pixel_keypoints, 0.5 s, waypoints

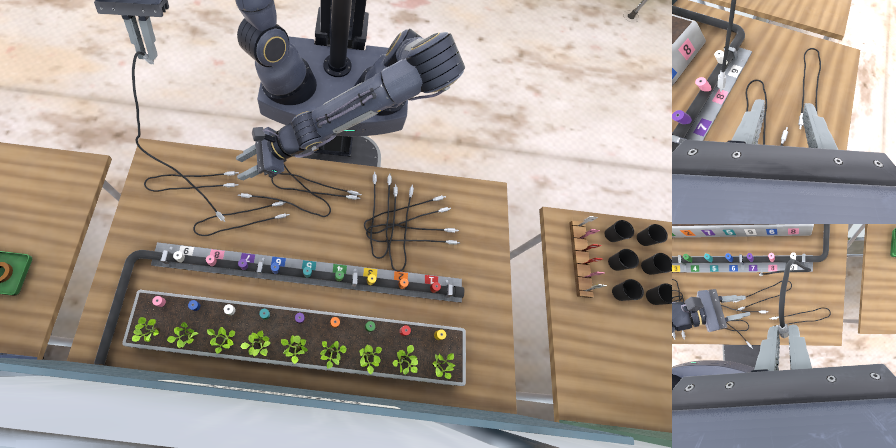R -364 -331 777, -5 68 73, -100 -4 -4, 10. L -243 -148 1053, -81 31 50, -15 -93 34, 44. Base. Camera 1957, 5 -35 -94

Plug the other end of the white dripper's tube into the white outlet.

R291142500316242500306241500 B500500500
